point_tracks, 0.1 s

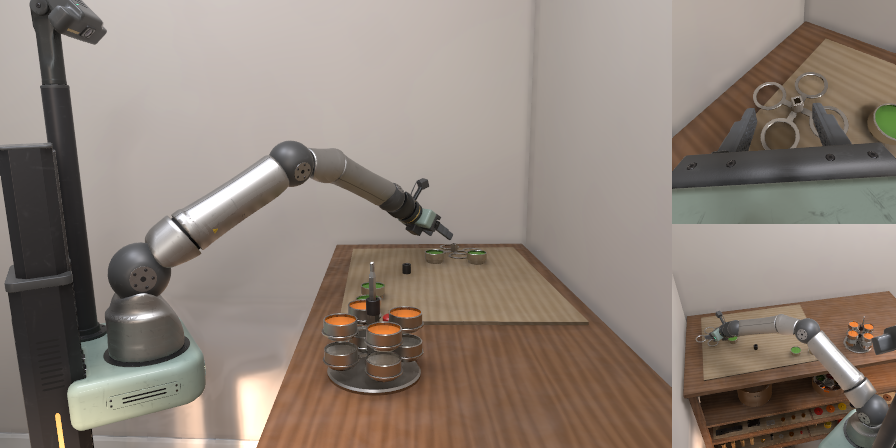R 297 27 1572, 69 44 58, 58 14 -80, 66. Base. Camera 406, -3 -98 -19
0: (412.6, 213.5, 1.503)
1: (427.1, 230.1, 1.607)
2: (448.9, 234.5, 1.538)
base: (0.000, 0.000, 0.000)

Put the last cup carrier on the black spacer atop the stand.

0: (423.4, 208.2, 1.489)
1: (437.0, 226.9, 1.586)
2: (451.8, 229.3, 1.548)
